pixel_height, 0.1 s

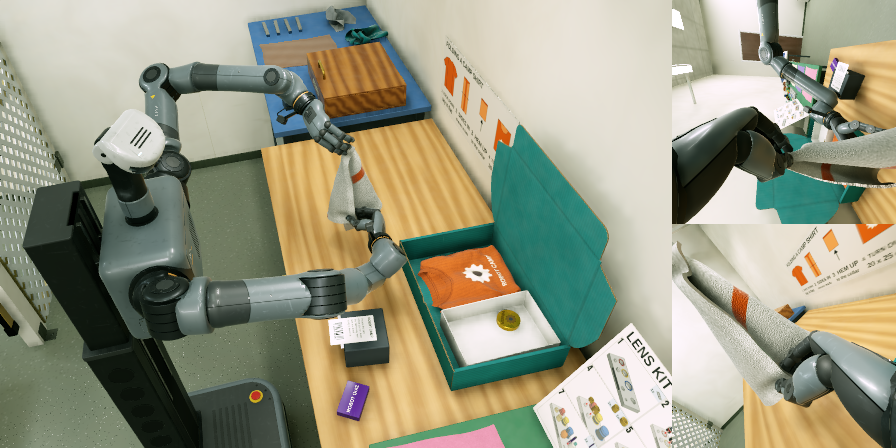R -21 1062 1142, -78 26 57, 59 1 81, 0, tips 17 42 121, 24 57 124, 6 57 123, -13 53 121. L -32 846 1182, 76 64 -8, -4 18 98, 0, tips 18 -43 121, 25 -59 125, 6 -57 124, -13 -52 121. Base. Camera 1214, -4 69 72, 100 6 0

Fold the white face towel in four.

Rt503524488i499484493m500493497r500500500 L343146368500500500501t502478488i499518493m500507496r500500500 B500500500
